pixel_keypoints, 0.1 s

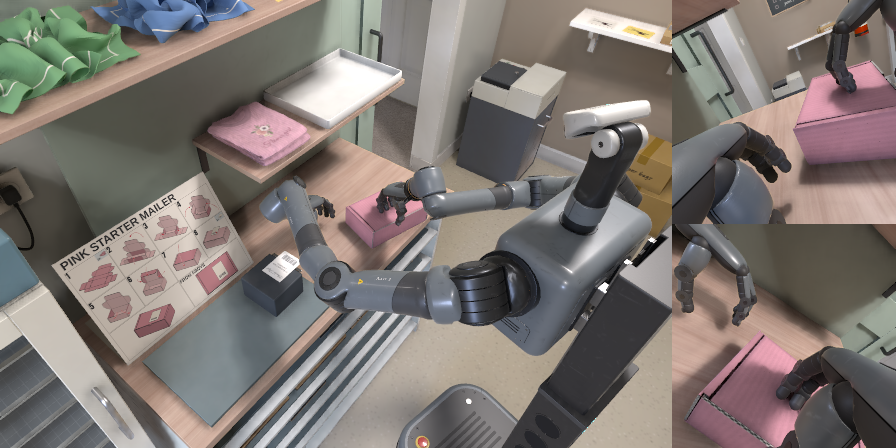R 163 -28 1428, -2 70 71, -57 -60 57, 50, tips 17 14 124, 27 80 125, 6 80 124, -16 80 121. L -37 -2 1460, 32 63 71, -41 77 -49, 60, tips 17 -8 123, 27 -85 125, 6 -85 125, -16 -85 121. Base. Camera 1933, 0 -71 -71

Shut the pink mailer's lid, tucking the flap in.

R559431496562488497548470494t500500500i500500500m500497500r500500500 L474467474483520479492492477t500500500i500500499m500500500r500500500 B500500500
